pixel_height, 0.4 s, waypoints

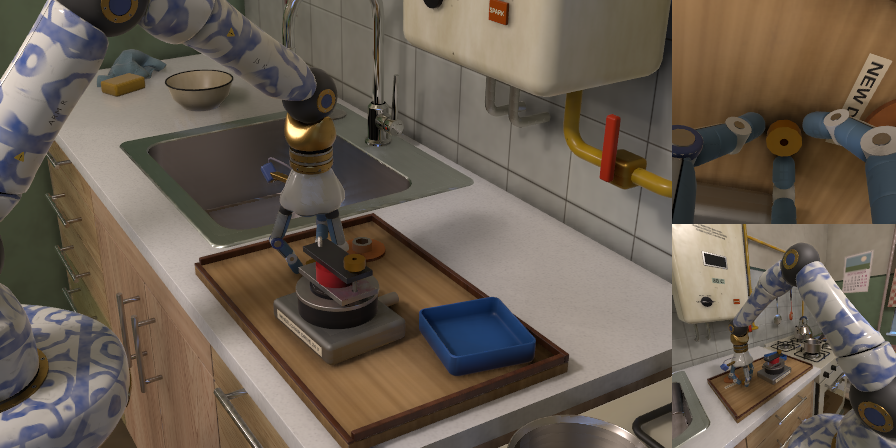R -43 626 1152, 0 100 0, 96 0 27, 33, tips 0 -25 146, 21 12 147, -21 12 147. Base. Camera 660, -1 44 90, 100 2 0

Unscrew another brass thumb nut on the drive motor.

R314227094500535500501t500500500i500500500m500500500
